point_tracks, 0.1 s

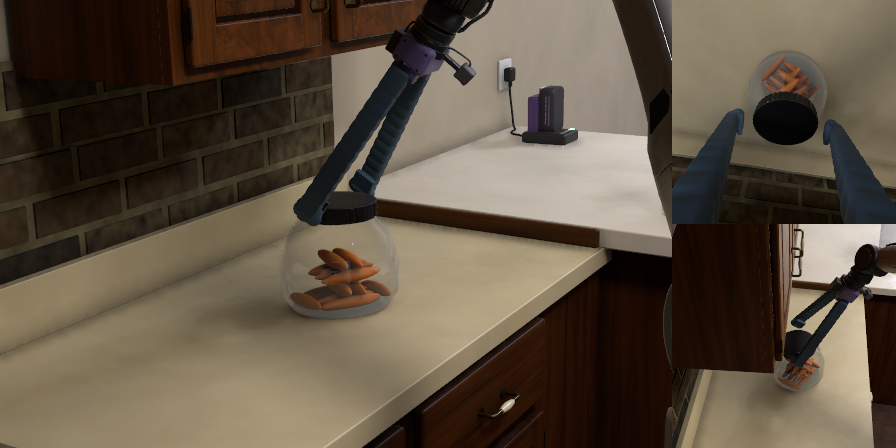R 1 -42 1832, -45 77 46, -47 24 -85, 164. Camera 1507, -3 -97 -25
0: (369.7, 138.9, 1.777)
1: (361.0, 186.0, 1.910)
2: (308.1, 210.3, 1.754)

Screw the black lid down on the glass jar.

0: (371.9, 137.9, 1.786)
1: (353.0, 185.6, 1.916)
2: (316.3, 211.0, 1.748)
